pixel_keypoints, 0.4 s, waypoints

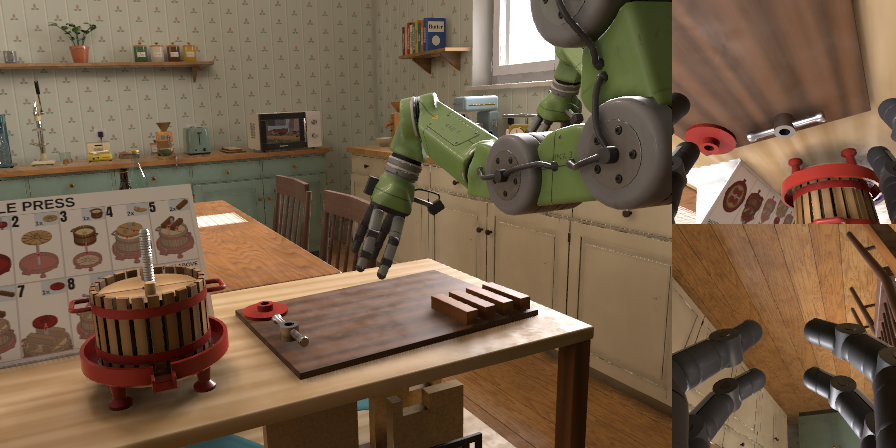R 504 -171 1359, -3 81 59, -99 7 -14, 26, tips 19 -21 146, 18 21 146, -18 21 147, -18 -21 146. L 57 58 992, -34 93 15, 3 18 -98, 120, tips 18 68 147, 18 -68 147, -18 -68 147, -18 68 146. Base. Camera 413, -4 -98 -21

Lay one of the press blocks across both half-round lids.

R722322500719391501699392500t500500501i500501501m500500500r500500500 L630486585630590575585560559t500500500i500500500m500500500r500500500 B500500500
